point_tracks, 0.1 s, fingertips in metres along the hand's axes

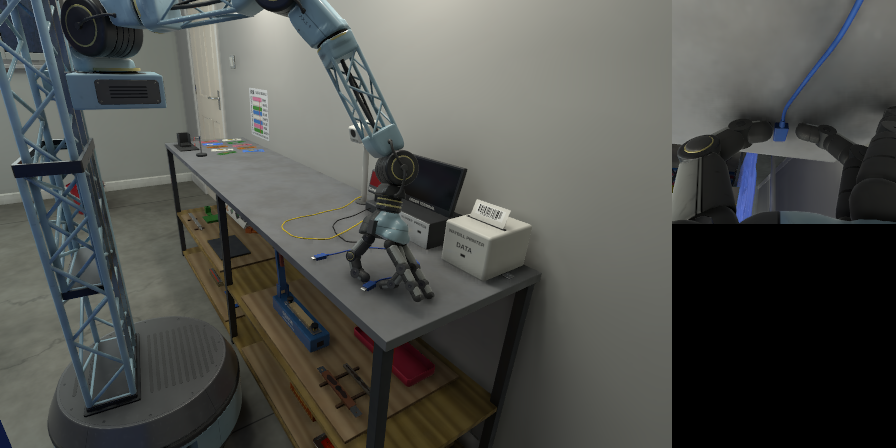R 89 143 897, -18 98 6, 79 18 -58, 28, tips 0 -26 157, 30 125 157, 0 25 160, -30 125 157. Camera 480, 2 -92 -38
0: (382.2, 233.8, 0.890)
1: (364.0, 280.7, 0.911)
2: (381.1, 286.3, 0.884)
3 thumb: (0.000, -0.026, 0.157)
4 index: (0.030, 0.125, 0.157)
5 middle: (0.000, 0.025, 0.160)
6 ring: (-0.030, 0.125, 0.157)

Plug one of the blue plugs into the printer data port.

0: (382.1, 234.5, 0.892)
1: (365.4, 281.8, 0.911)
2: (379.9, 286.5, 0.887)
3 thumb: (0.000, -0.023, 0.158)
4 index: (0.030, 0.126, 0.156)
5 middle: (0.000, 0.020, 0.160)
